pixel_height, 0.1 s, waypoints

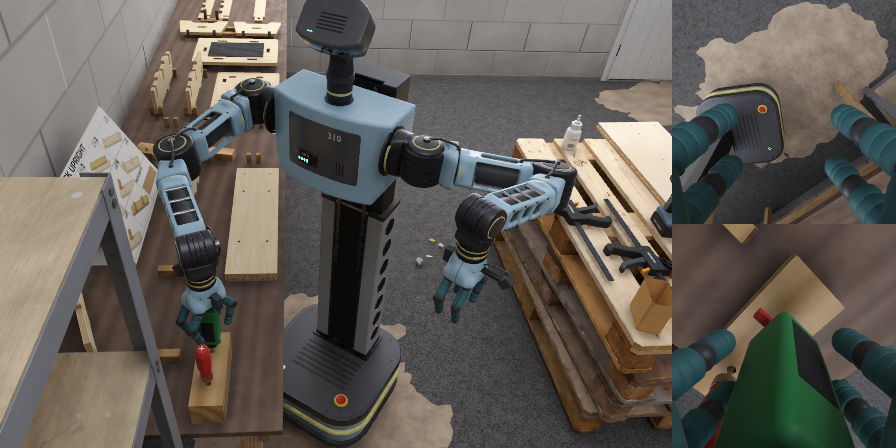R -230 942 764, 0 100 0, 66 0 75, 56, tips 18 -36 131, 19 36 131, -19 37 131, -19 -37 131. L 281 825 746, 0 100 0, -64 0 -77, 54, tips 19 35 131, 19 -35 131, -19 -35 131, -19 35 131. Base. Camera 1105, 3 65 76, 100 -5 0

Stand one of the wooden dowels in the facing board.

R207317186500500500501t500500500i500500500m500500500r500500500 L456301280499500499501t500500500i500500500m500499500r500500500 B500500500
